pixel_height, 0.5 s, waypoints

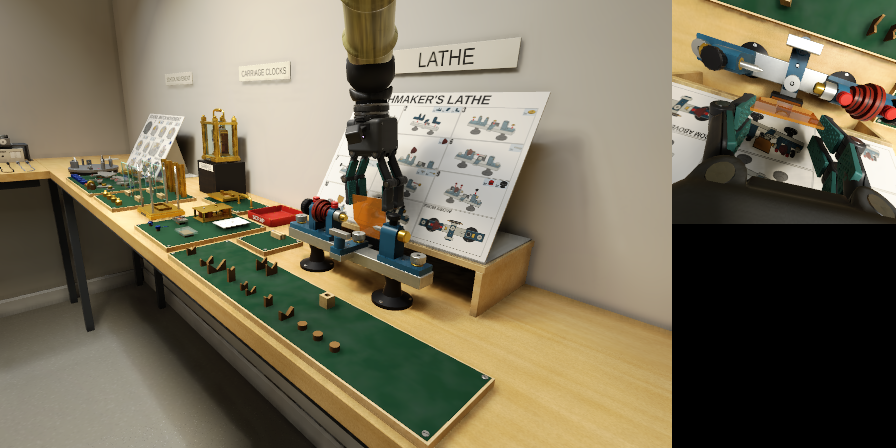R 77 161 707, 8 100 -1, -68 7 73, 79. Base. Camera 305, 1 29 96, 100 -3 0

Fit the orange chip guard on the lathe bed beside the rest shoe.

R375201140500500507490 B500500500
